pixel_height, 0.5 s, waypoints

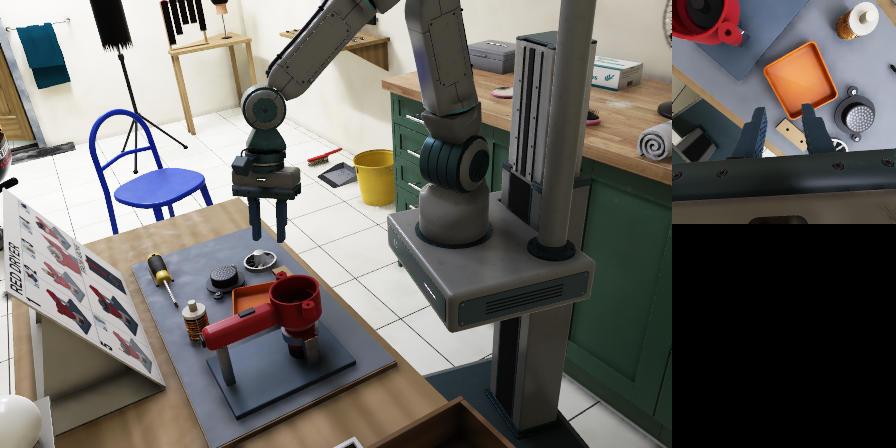R -164 472 851, -9 98 -16, -97 -5 22, 35. Base. Camera 647, -4 48 88, 100 9 0

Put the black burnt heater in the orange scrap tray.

R289268185522454494494 B500500500
